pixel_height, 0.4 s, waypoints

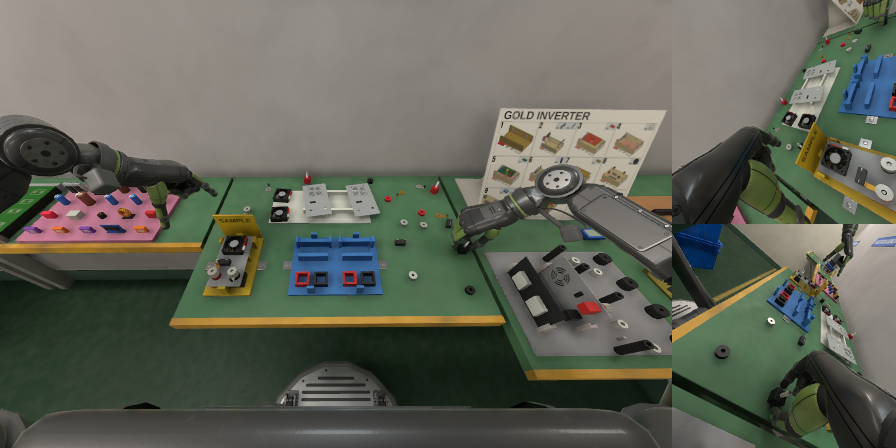R 332 481 328, 1 100 0, -100 1 5, 16, tips 15 25 124, 15 69 125, 6 43 75, -10 40 66, -22 39 60. L -319 353 343, 1 100 0, -57 0 -82, 72, tips 15 12 123, 15 -105 124, 6 -44 75, -10 -40 66, -21 -39 60. Base. Head 0 50. Camera 500, 0 77 64, 100 0 0

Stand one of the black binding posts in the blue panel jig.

R463245020500500500492t500505500i500494500m500500500r500500499l500500500 L190206147500500500499t500500500i500500500m500500499r500500500l500500500 B500500500
